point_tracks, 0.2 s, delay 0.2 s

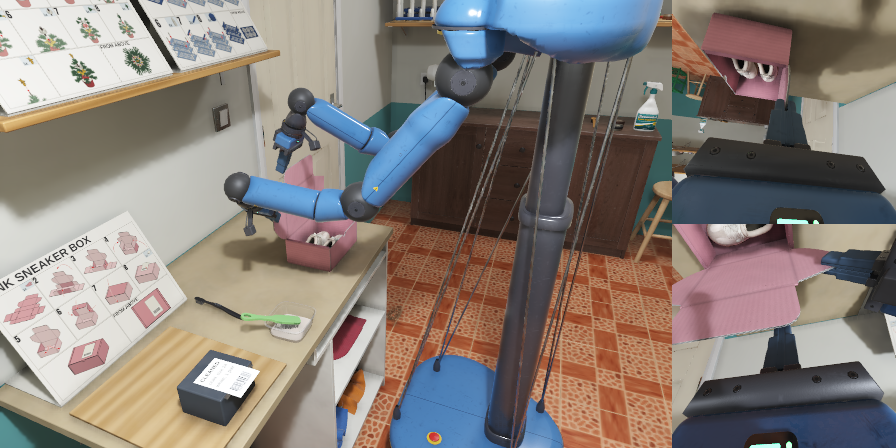R -167 -171 1429, -31 76 57, -42 43 -80, 0. L -183 -22 1402, 30 33 90, -91 -18 37, 2. Base. Camera 807, -3 -89 -46
0: (290.6, 132.8, 1.361)
1: (282.0, 166.0, 1.437)
2: (278.7, 168.1, 1.421)
10: (255.9, 201.1, 1.294)
11: (270.9, 215.1, 1.406)
12: (277.3, 216.4, 1.398)
base: (0.000, 0.000, 0.000)

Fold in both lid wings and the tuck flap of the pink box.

0: (295.7, 133.3, 1.355)
1: (286.8, 166.6, 1.431)
2: (283.5, 168.7, 1.415)
10: (255.6, 201.0, 1.295)
11: (271.0, 215.1, 1.406)
12: (276.7, 216.3, 1.398)
